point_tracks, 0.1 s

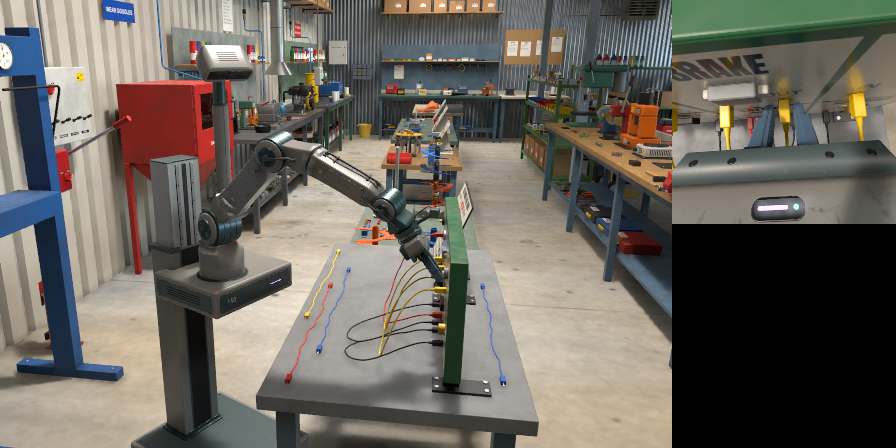R 266 131 1505, 58 80 12, -17 27 -95, 22. Base. Camera 773, 0 -96 -28
0: (410.9, 236.2, 1.491)
1: (437.0, 270.4, 1.525)
2: (437.1, 276.0, 1.485)
base: (0.000, 0.000, 0.000)

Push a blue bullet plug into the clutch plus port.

0: (409.4, 234.8, 1.489)
1: (435.5, 269.0, 1.524)
2: (435.5, 274.6, 1.484)
